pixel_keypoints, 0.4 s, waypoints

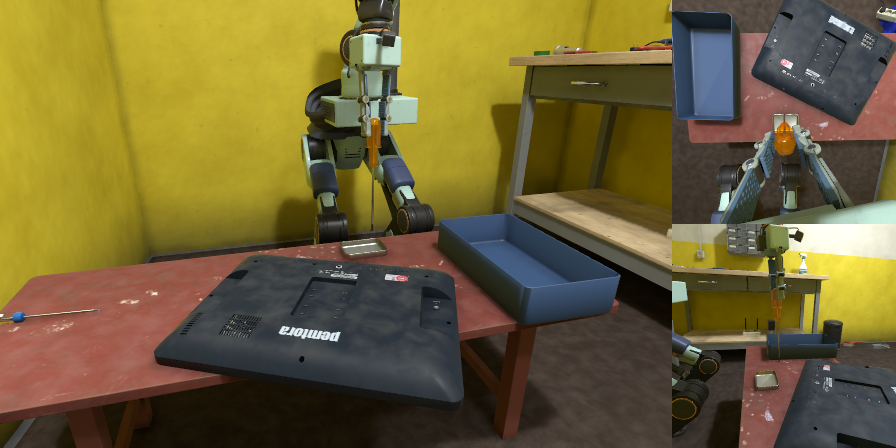R 86 -217 907, 2 97 26, -88 14 -46, 32. Camera 443, -1 -93 -36

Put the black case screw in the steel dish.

R531288550533369543527370559
